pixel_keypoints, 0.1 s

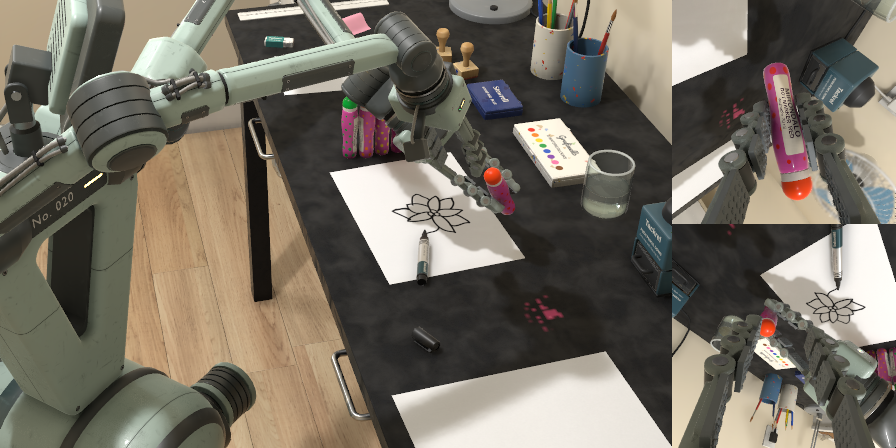R 158 -86 1464, 32 48 82, -85 -23 47, 42. L 230 -45 1590, 76 64 10, 63 -76 13, 24. Camera 1017, 0 -80 -60

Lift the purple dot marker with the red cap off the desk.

R610337516655415515614396516 L597374497663450494655466496
